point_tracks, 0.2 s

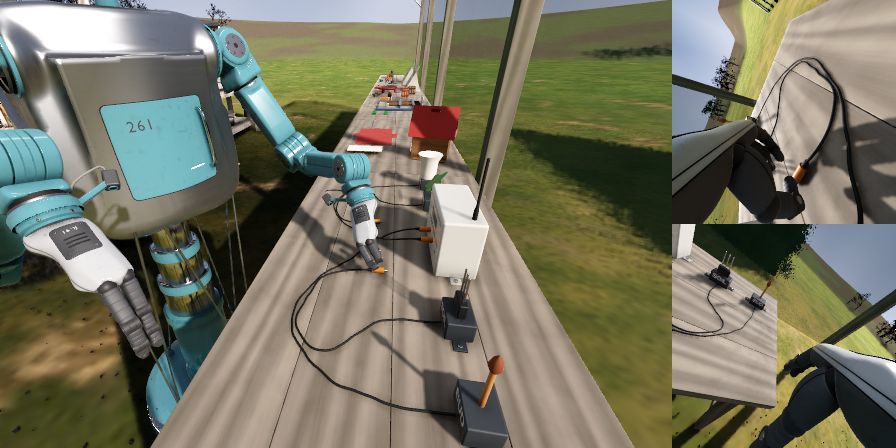R -267 122 396, 1 87 49, 80 29 -53, 96, tips 15 -12 123, 21 106 124, 4 106 125. L 94 86 699, 42 81 42, 8 -49 87, 15, tips 18 -26 107, 17 -68 108, 7 -44 74. Base. Camera 450, -1 -87 -49
0: (89.1, 238.9, 0.337)
1: (108.5, 299.1, 0.426)
2: (148.9, 339.8, 0.365)
3: (0.015, -0.012, 0.123)
4: (0.021, 0.106, 0.124)
5: (0.004, 0.106, 0.125)
10: (355.8, 217.8, 0.649)
11: (376.1, 256.3, 0.714)
12: (376.7, 265.4, 0.684)
13: (0.018, -0.026, 0.107)
14: (0.017, -0.068, 0.108)
15: (0.007, -0.044, 0.074)
base: (0.000, 0.000, 0.000)

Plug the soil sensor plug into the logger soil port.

0: (89.1, 238.9, 0.336)
1: (108.6, 299.0, 0.426)
2: (148.9, 339.8, 0.365)
10: (355.3, 225.9, 0.658)
11: (375.6, 263.6, 0.721)
12: (376.0, 272.2, 0.694)
13: (0.018, -0.029, 0.107)
14: (0.017, -0.065, 0.108)
